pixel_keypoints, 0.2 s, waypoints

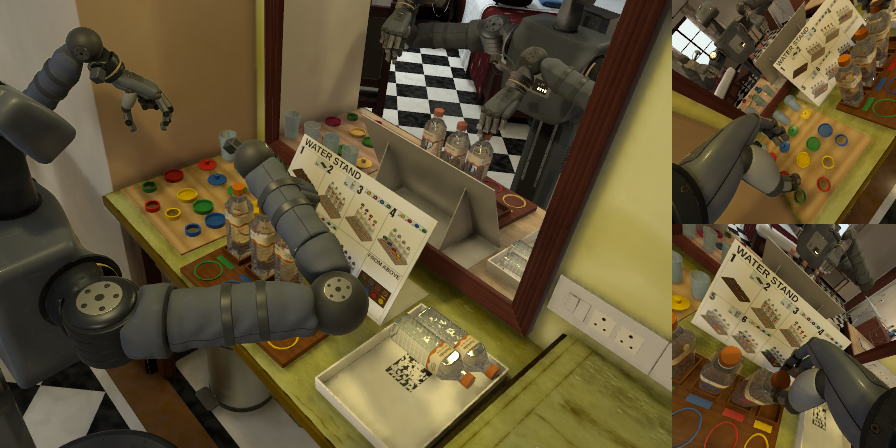R -91 -4 1193, -8 78 62, 75 -36 56, 12, tips 16 28 124, 16 65 125, 7 45 63, -10 43 57, -22 41 51. L -444 -234 1358, -7 78 62, -94 15 -30, 53, tips 15 -13 124, 24 -80 125, 6 -81 125, -10 -40 66, -22 -39 60. Base. Camera 966, 7 -78 -62

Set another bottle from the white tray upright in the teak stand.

R457423501451498504459492498t501517495i502483494m500500500r500499500l501500501 L306280500298354500326349499t500500500i500500500m500500500r500500499l500500500 B500500500
